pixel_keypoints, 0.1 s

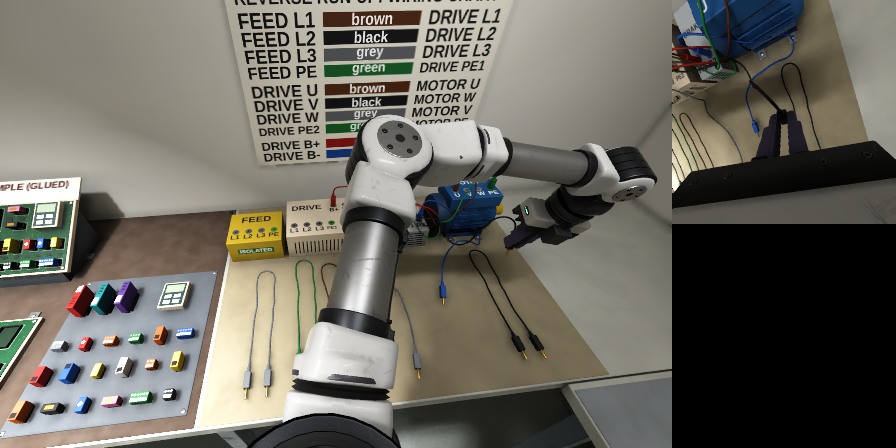R 379 37 632, -18 49 85, 98 15 12, 11. Base. Head -6 43. Camera 608, 0 -73 -69

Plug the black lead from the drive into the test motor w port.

R731467493677504505686505504
